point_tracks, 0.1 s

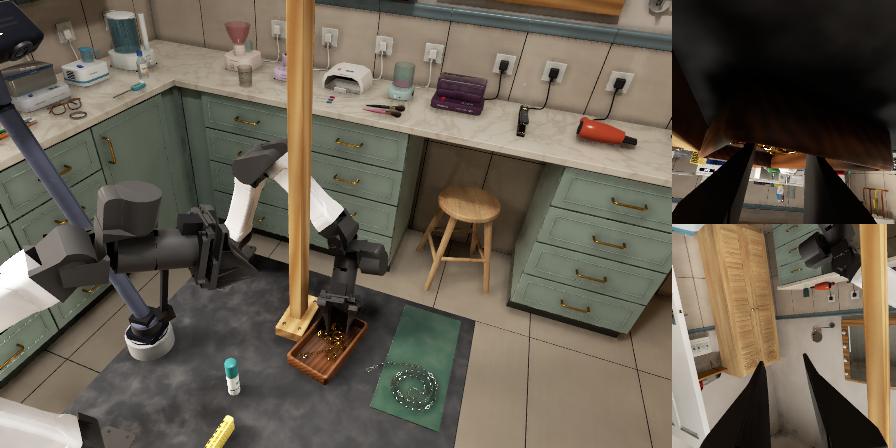R -145 70 722, 82 -4 57, -51 -48 71, 34. L 4 254 1083, -16 98 -12, 98 14 -15, 43. Camera 868, 5 -80 -60
0: (167.4, 273.9, 0.654)
1: (251.1, 275.7, 0.703)
2: (238.8, 257.5, 0.741)
10: (344.6, 279.0, 1.097)
11: (349.7, 330.9, 1.079)
12: (324.1, 326.3, 1.088)

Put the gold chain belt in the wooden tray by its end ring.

10: (344.6, 278.9, 1.097)
11: (349.7, 330.9, 1.078)
12: (324.1, 326.3, 1.088)
